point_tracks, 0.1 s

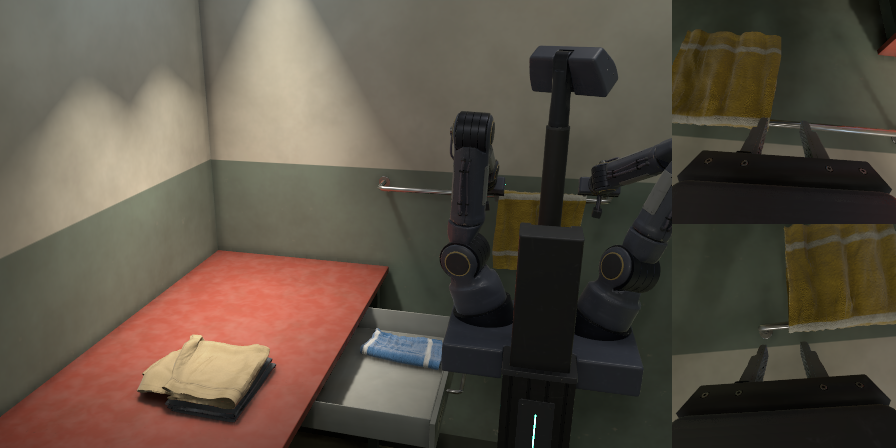R 791 -94 2006, 25 14 96, -96 -7 26, 46. L 484 -86 2099, 25 33 91, -95 -7 29, 46. Base. Camera 1768, -2 -95 -32
0: (599.2, 184.4, 1.891)
1: (605.3, 192.9, 1.998)
2: (582.3, 191.6, 2.015)
10: (484.7, 181.5, 1.990)
11: (476.0, 195.4, 2.109)
12: (497.0, 196.6, 2.090)
base: (0.000, 0.000, 0.000)

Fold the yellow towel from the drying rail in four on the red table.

0: (597.4, 190.6, 1.908)
1: (603.4, 195.2, 2.016)
2: (580.5, 193.9, 2.033)
10: (486.8, 187.5, 2.002)
11: (478.7, 196.1, 2.124)
12: (499.6, 197.4, 2.105)
